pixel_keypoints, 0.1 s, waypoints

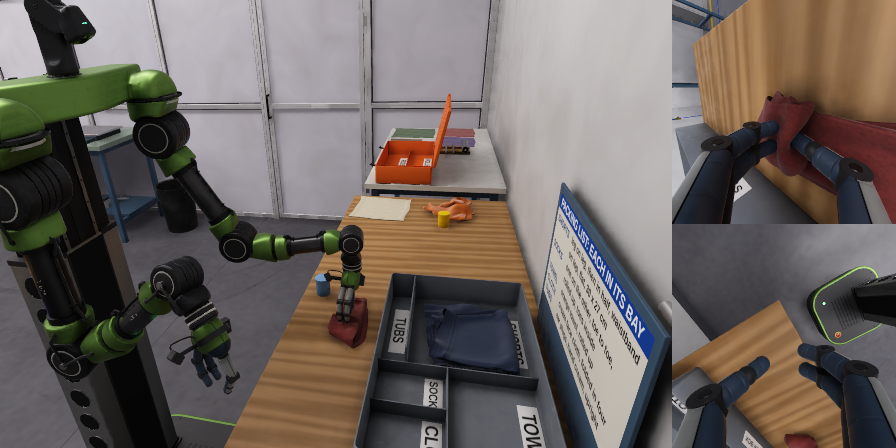R -238 322 888, 5 91 42, -79 -23 58, 30, tips 0 -24 145, 12 23 147, -12 23 146. L 27 281 1308, -16 95 -26, 24 30 92, 13, tips 0 16 144, 12 -14 146, -12 -14 146. Base. Camera 849, -5 -90 -42

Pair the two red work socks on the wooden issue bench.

R374663500393742498375724502t500499500i500501500m500501500 L513577487512634517506638489t500519501i500480500m500480500 B499499500
